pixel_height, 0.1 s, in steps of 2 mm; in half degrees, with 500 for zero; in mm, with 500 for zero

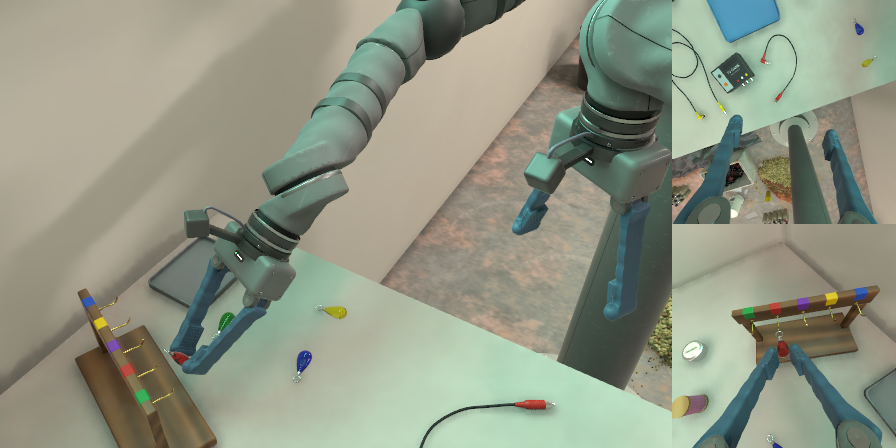R -178 615 474, -56 72 -41, -58 0 81, 17. L 242 468 478, 0 100 0, -46 0 89, 124. Camera 1507, -1 65 76, 100 1 0

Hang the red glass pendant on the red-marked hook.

R185362442500500500496 L570261519
